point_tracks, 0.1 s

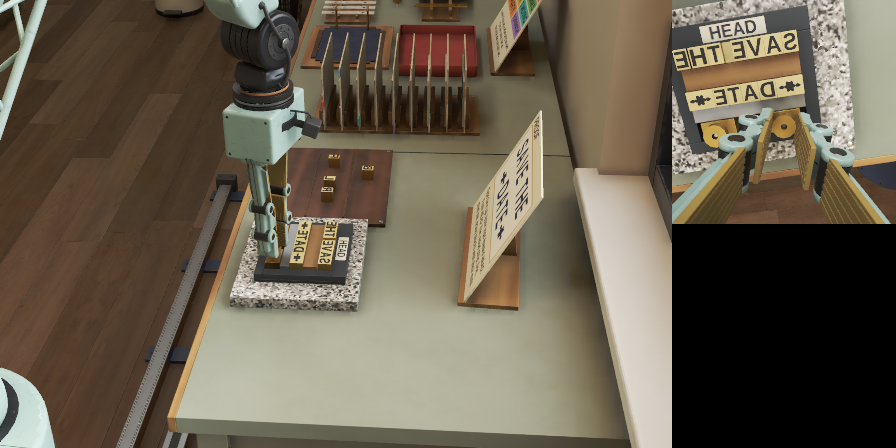R -101 21 1630, 2 86 51, -38 48 -79, 25. Base. Camera 923, -2 -86 -51
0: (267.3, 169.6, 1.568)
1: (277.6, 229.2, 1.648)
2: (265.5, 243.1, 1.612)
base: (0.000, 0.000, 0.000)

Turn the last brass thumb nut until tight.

0: (268.0, 169.6, 1.568)
1: (280.5, 231.5, 1.641)
2: (263.8, 240.8, 1.618)
